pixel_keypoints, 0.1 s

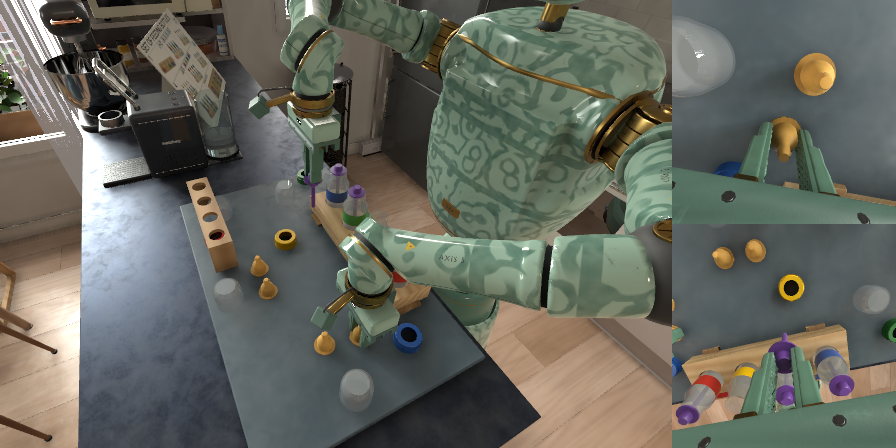R -43 -95 635, -4 73 68, -45 -63 64, 16. L 42 187 594, -3 72 69, -45 -63 63, 25. Base. Camera 572, 3 -72 -69

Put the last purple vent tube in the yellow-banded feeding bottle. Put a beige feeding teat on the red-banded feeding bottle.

R502311440503416452496404444 L530599500519648493528671507 B500500500
